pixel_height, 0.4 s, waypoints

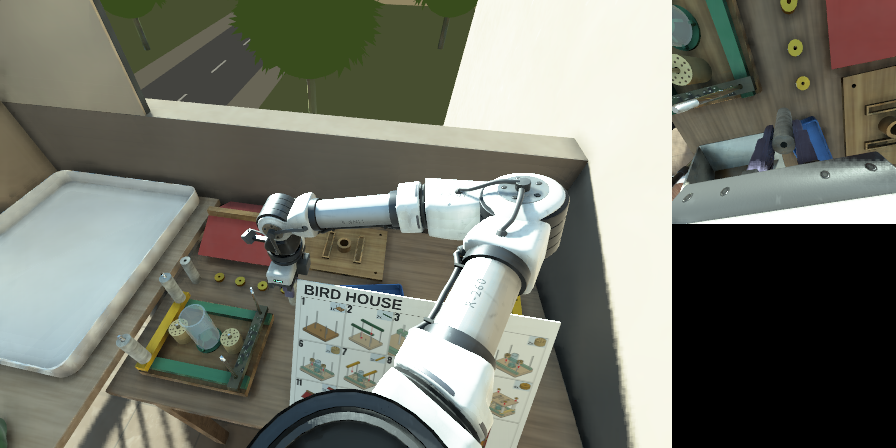R -100 610 379, -1 100 0, 19 0 98, 24. Base. Camera 718, 0 73 68, 100 0 0

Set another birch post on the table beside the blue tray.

R293294068500500500492 B500500500
